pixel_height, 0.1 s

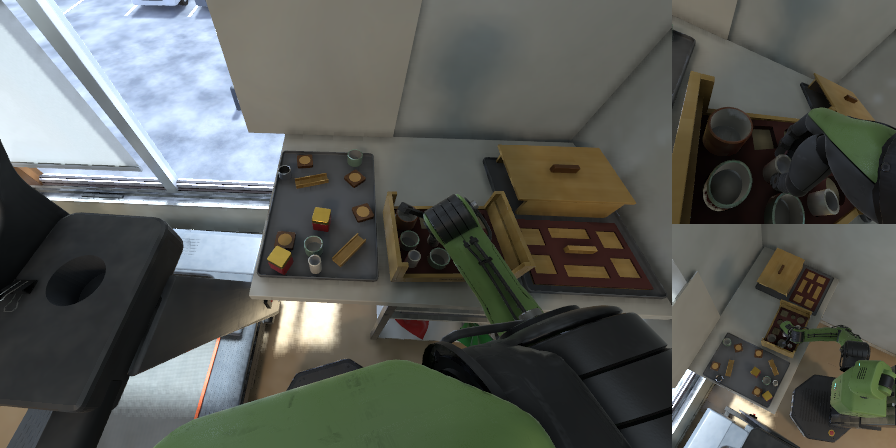R 250 589 352, 1 100 -2, 61 1 79, 22, tips 15 27 124, 24 63 125, 6 65 125, -10 43 55. Base. Camera 650, 0 84 54, 100 0 0

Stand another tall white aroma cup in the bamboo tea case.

R436233061500500500499t499499500i500500500r500500500
